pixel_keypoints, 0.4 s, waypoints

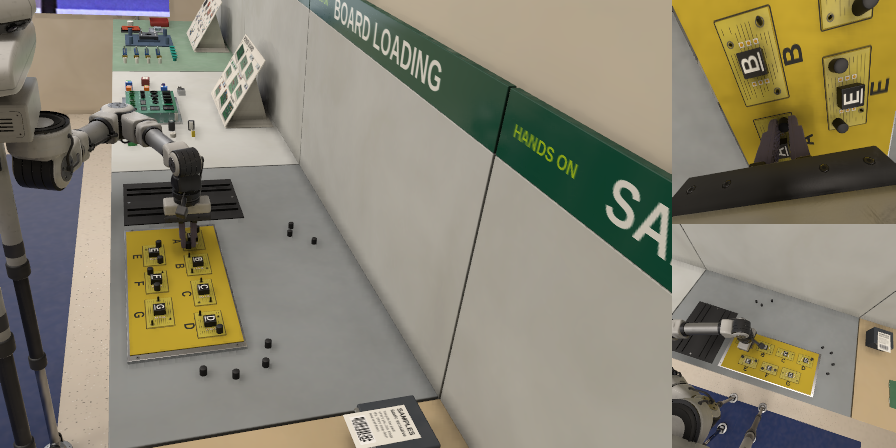R -380 46 1608, -8 87 48, -95 7 -30, 14. Base. Camera 1729, 9 -87 -48

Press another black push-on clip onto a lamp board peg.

R351462499362523501343525498 B500500500
